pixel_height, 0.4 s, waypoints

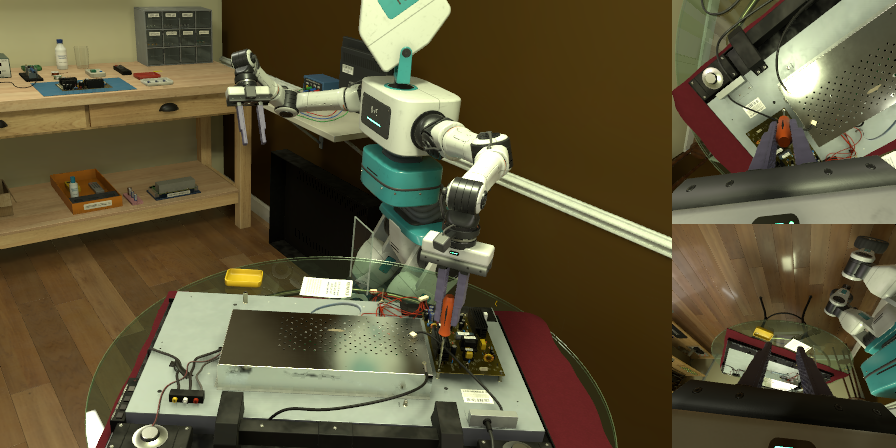R -213 581 1839, 20 82 -54, 93 0 36, 46. L 265 674 1058, 0 100 -1, -90 1 44, 23. Base. Camera 888, 3 42 91, 100 -6 0

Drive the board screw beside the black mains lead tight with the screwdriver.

R253139308500500500500 L447318209502603500478
